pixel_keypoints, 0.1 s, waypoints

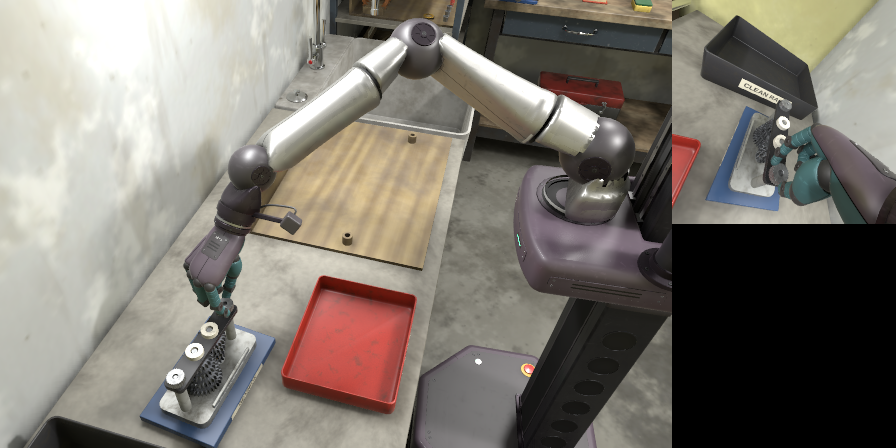R -189 134 890, -2 73 68, -59 54 -60, 5, tips 2 31 125, 28 57 125, 6 45 69, -10 42 62, -21 40 56. Base. Camera 1697, 1 -73 -68

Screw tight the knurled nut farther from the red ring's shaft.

R378543500393610498384622502t511509497i493492496m500500498r500500500l500500500 B500500500
